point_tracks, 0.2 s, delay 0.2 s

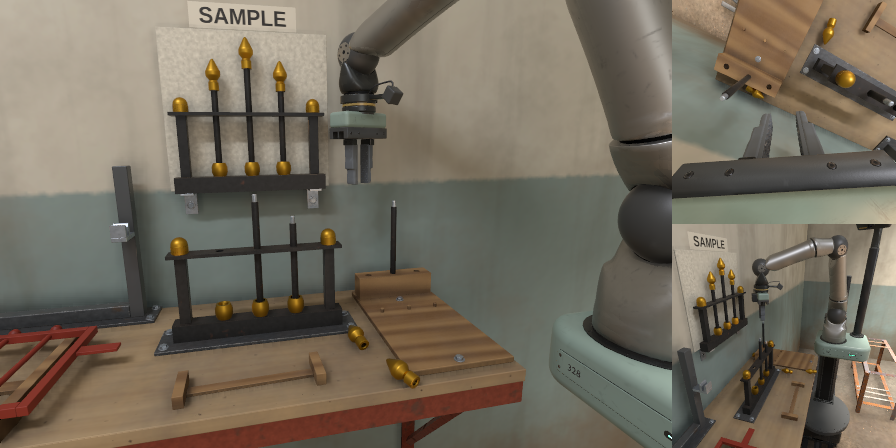R 45 -90 742, 2 98 20, -72 15 -68, 27. Base. Camera 312, -1 -98 -19
0: (357.9, 112.5, 0.719)
1: (366.2, 175.8, 0.758)
2: (349.8, 177.3, 0.726)
base: (0.000, 0.000, 0.000)

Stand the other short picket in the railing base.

0: (389.4, 124.2, 0.762)
1: (395.9, 183.4, 0.802)
2: (381.4, 185.2, 0.770)
